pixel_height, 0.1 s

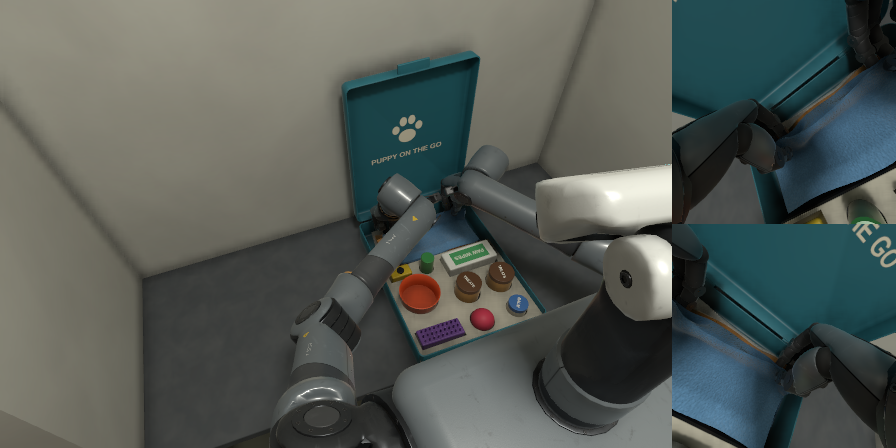R 233 861 755, 5 99 -16, -30 17 94, 2, tips 17 41 122, 25 60 124, 6 58 124, -14 43 56. L 71 872 686, 8 97 -23, 31 -24 -92, 3, tips 17 -41 121, 25 -62 125, 6 -59 123, -14 -43 56. Base. Camera 930, -7 76 64, 100 9 0

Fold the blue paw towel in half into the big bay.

R452208070502500501498t502520491i499490497m500489494r500500500 L392236057500500500497t503482492i499513496m500509496r500500500 B500500500
